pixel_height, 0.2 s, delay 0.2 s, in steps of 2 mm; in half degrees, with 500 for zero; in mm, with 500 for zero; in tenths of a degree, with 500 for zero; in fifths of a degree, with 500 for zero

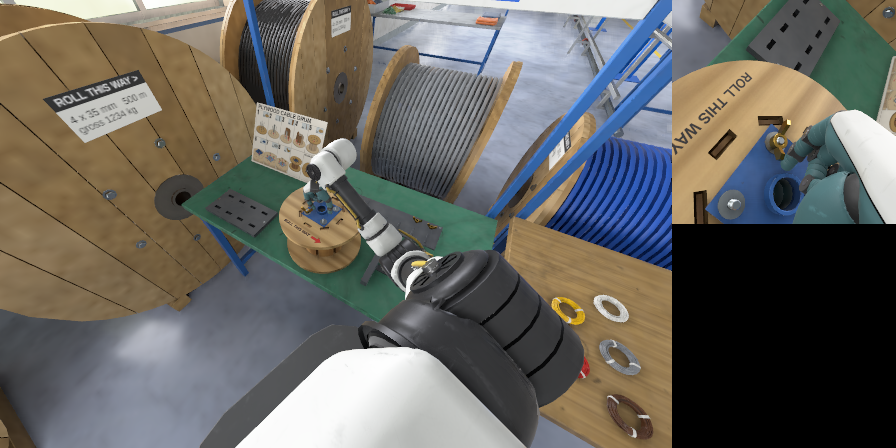R -51 551 510, 19 97 -11, -85 22 48, 34, tips 15 12 124, 15 79 125, 6 43 74, -10 40 66, -21 40 59. Base. Head -41 51. Camera 1546, 0 78 63, 100 0 0

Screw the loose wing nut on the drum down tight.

R320206501500498500483t500513500i500489500m500500499r500499500l499500499 B500500500
